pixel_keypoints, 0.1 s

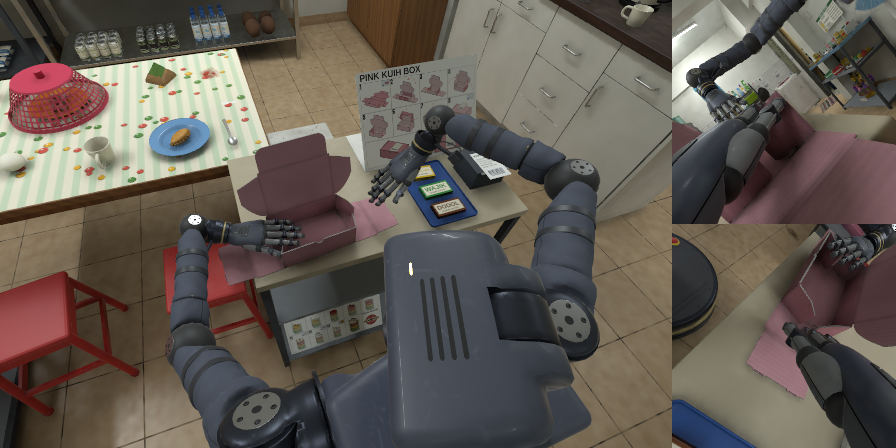R 204 -96 990, 21 50 84, -90 44 -4, 29, tips 55 104 75, 27 143 97, 4 153 102, -17 145 98, -40 123 85. L -167 79 965, 56 45 69, -83 30 48, 30, tips 56 -104 74, 27 -145 95, 4 -154 102, -18 -145 98, -40 -123 85. Base. Camera 1596, 3 -60 -80

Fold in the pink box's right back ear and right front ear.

R567408504576443504561454504t500500500i500499501m500500500r500499500l500500500 L412518521436550514447544520t498500500i501507509m500500500r500500500l500502502 B500500500
